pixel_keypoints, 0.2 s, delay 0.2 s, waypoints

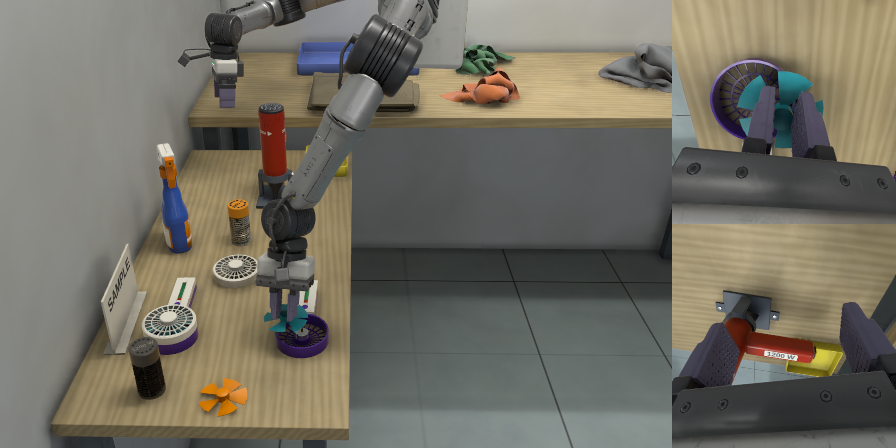R -289 -328 1696, -6 90 43, -28 -42 86, 94. L -95 160 1196, -6 98 20, -98 -9 17, 19. Base. Camera 830, -1 -86 -51

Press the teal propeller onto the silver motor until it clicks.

R388241500 L464541508458635504470635509 B499500500
